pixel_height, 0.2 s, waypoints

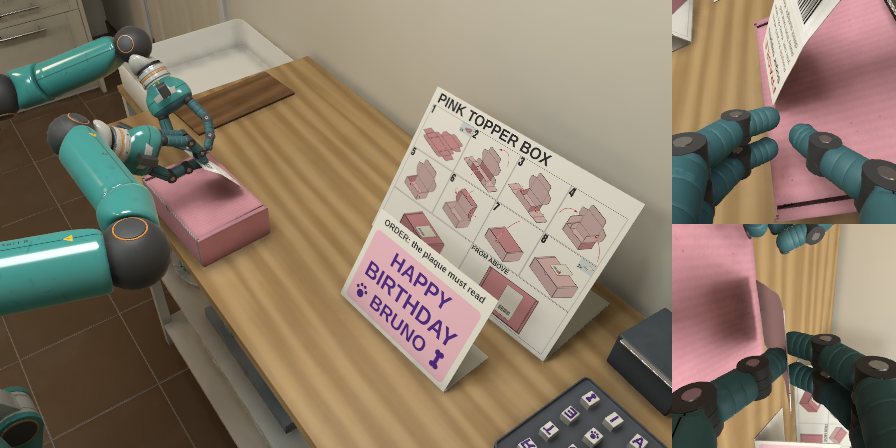R -258 746 942, 68 57 46, 45 -82 36, 0, tips 0 -5 145, 12 7 146, -12 8 146. L -269 788 1042, 55 67 -50, -83 36 -43, 6, tips 0 12 146, 12 -11 147, -12 -11 147. Base. Camera 912, 0 69 72, 100 0 0

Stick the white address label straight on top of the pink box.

R191168150499503500500t500511494i500492497m500492497 L200145124500500500501t500500500i500500500m500500500 B500500500
